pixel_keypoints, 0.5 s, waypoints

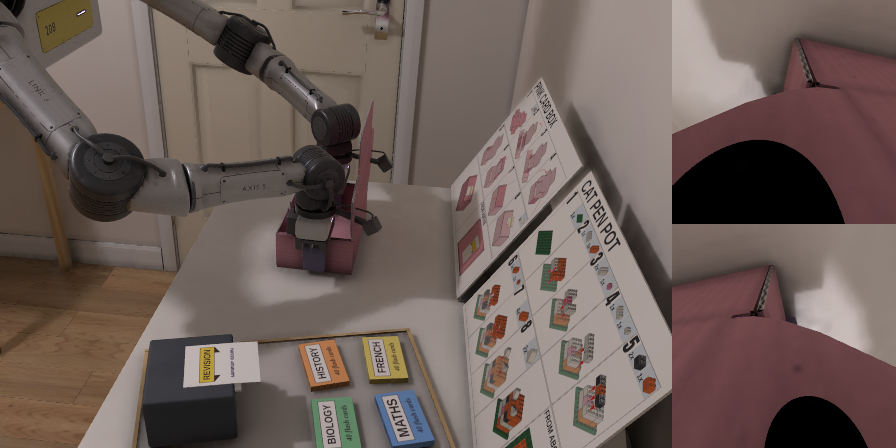R -37 65 1177, -3 86 51, -15 50 -85, 9. L -6 -40 1357, -3 86 51, -16 50 -85, 9. Base. Camera 1473, 3 -86 -51

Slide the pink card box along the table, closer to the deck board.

R486466499487545504483565493 L503390499500478495503463504
